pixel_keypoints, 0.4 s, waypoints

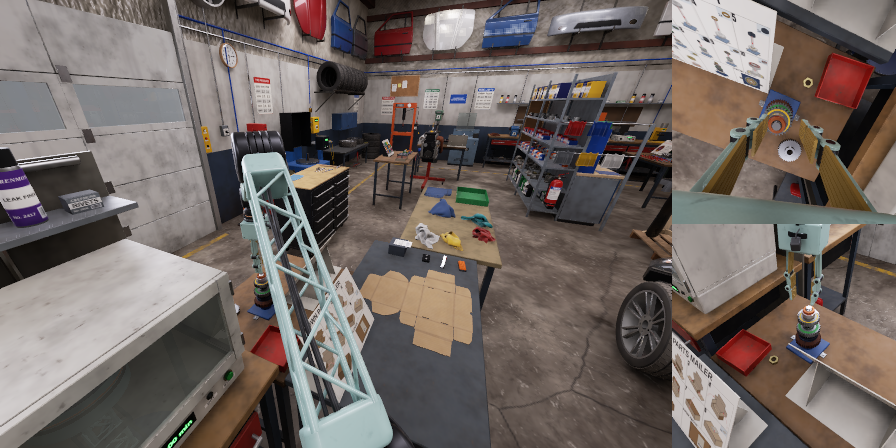R -354 192 1217, 1 91 42, -17 42 -89, 62. Camera 989, 0 -90 -43

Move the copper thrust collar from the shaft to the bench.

R420528520429554518419567523
